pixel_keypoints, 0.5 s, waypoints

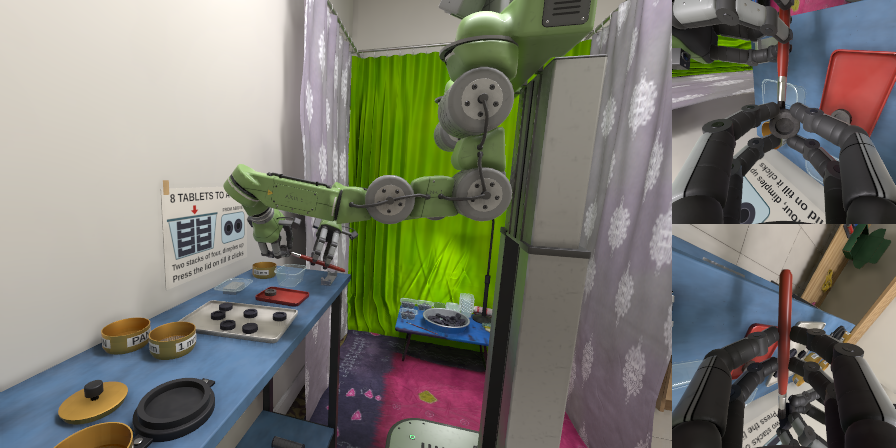R -44 107 907, -22 79 -57, 30 -50 -81, 6, tips 19 -11 146, 18 12 146, -18 10 146, -18 -12 146. L -152 69 882, 17 61 78, -21 79 -57, 9, tips 19 13 145, 18 -12 146, -18 -11 146, -18 11 146. Base. Camera 338, 3 -99 -15

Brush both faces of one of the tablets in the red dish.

R490505501480557496481553504t500515493i500476488m500480490r500525487 L431497501444540504446531498t499493497i502512496m502506498r502494497 B500501500
